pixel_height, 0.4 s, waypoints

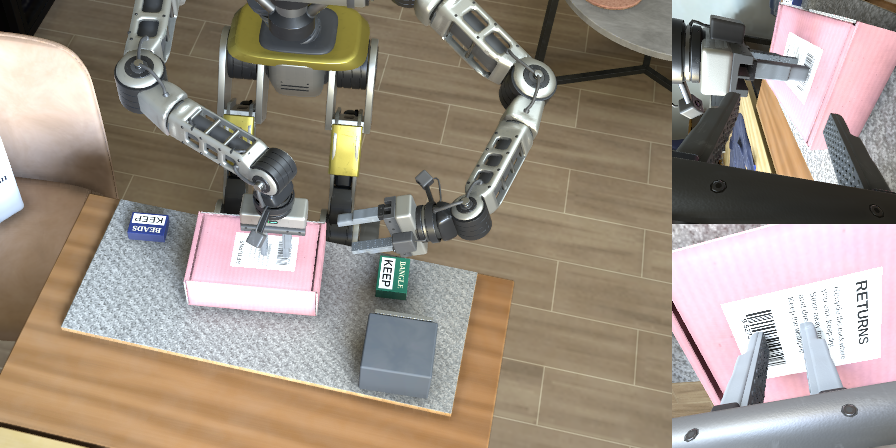R -70 1489 1085, 0 100 -1, -100 0 9, 27. L 63 1426 1073, -94 34 7, 34 94 -3, 70. Base. Camera 1587, 2 79 61, 100 -3 0

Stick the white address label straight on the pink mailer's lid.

R273244107501500500501 L351234160500500500500 B500500500
